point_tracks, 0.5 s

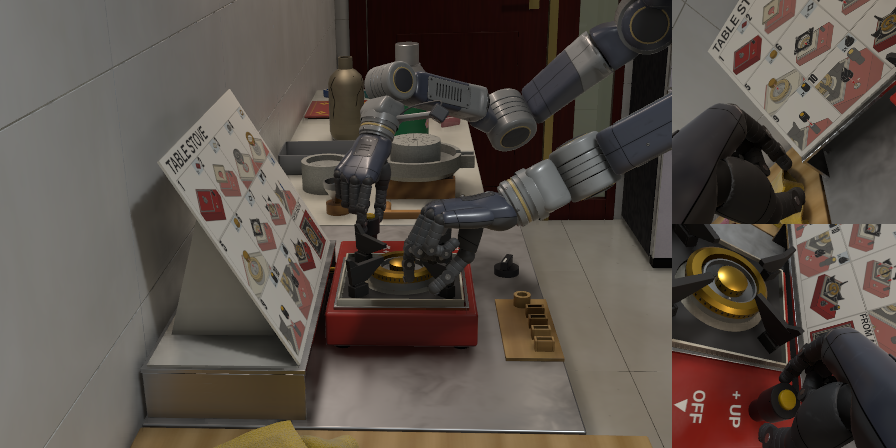R 57 -6 1483, 3 94 34, -48 31 -82, 26, tips 15 19 125, 15 75 126, 6 43 74, -10 40 66, -21 39 59. L 109 67 1115, -42 90 14, 91 42 3, 9, tips 15 -30 125, 15 -64 126, 7 -44 74, -10 -40 66, -22 -39 59. Base. Camera 605, -3 -94 -34
0: (368.3, 149.1, 1.443)
1: (375.8, 215.2, 1.502)
2: (363.5, 223.7, 1.464)
3: (0.015, 0.019, 0.125)
4: (0.015, 0.075, 0.126)
5: (0.006, 0.043, 0.074)
6: (-0.010, 0.040, 0.066)
7: (-0.021, 0.039, 0.059)
10: (465.2, 190.0, 1.099)
11: (433.6, 282.0, 1.116)
12: (412.2, 272.1, 1.115)
13: (0.015, -0.030, 0.125)
14: (0.015, -0.064, 0.126)
15: (0.007, -0.044, 0.074)
16: (-0.010, -0.040, 0.066)
17: (-0.022, -0.039, 0.059)
base: (0.000, 0.000, 0.000)

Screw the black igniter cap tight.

0: (366.4, 148.5, 1.443)
1: (363.5, 214.9, 1.503)
2: (374.3, 223.0, 1.462)
5: (0.006, 0.044, 0.074)
7: (-0.021, 0.039, 0.060)
10: (465.3, 190.3, 1.098)
11: (433.7, 282.3, 1.116)
12: (412.2, 272.4, 1.115)
13: (0.015, -0.029, 0.125)
15: (0.006, -0.044, 0.074)
17: (-0.021, -0.039, 0.059)
